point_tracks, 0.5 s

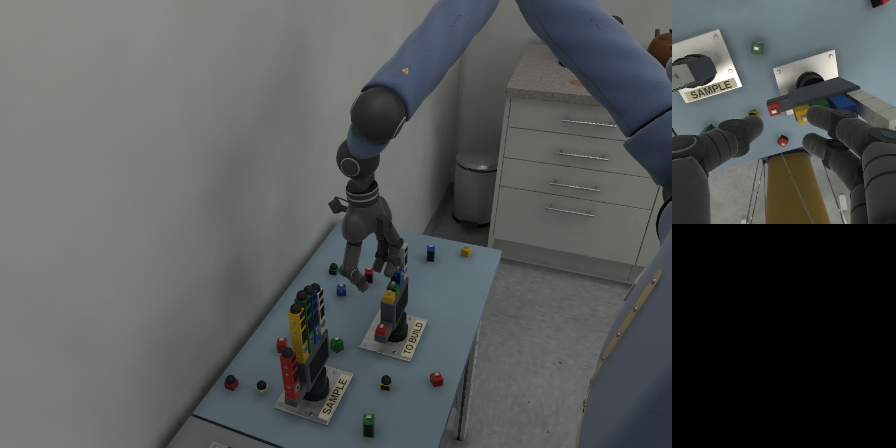R 74 101 1146, 13 83 55, 68 -48 55, 40, tips 0 -32 176, 15 31 178, -15 30 178. Base. Camera 941, -4 -83 -55
0: (365.6, 223.9, 1.080)
1: (362.1, 281.1, 1.129)
2: (381.4, 265.2, 1.163)
3: (0.000, -0.032, 0.176)
4: (0.015, 0.031, 0.178)
5: (-0.015, 0.030, 0.178)
base: (0.000, 0.000, 0.000)

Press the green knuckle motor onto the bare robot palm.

0: (338.7, 270.4, 1.152)
1: (344.9, 323.7, 1.194)
2: (341.1, 304.4, 1.244)
